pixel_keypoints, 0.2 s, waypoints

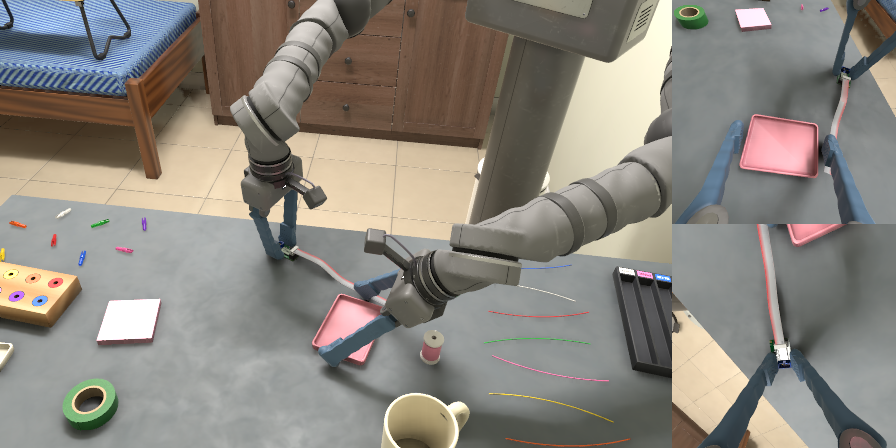R -94 34 924, 2 73 69, -54 58 -60, 19. L 19 142 792, -62 43 66, 38 -58 73, 121. Camera 629, 3 -77 -63

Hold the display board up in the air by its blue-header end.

R436440493448517486440528499 L570584484528582486493683484
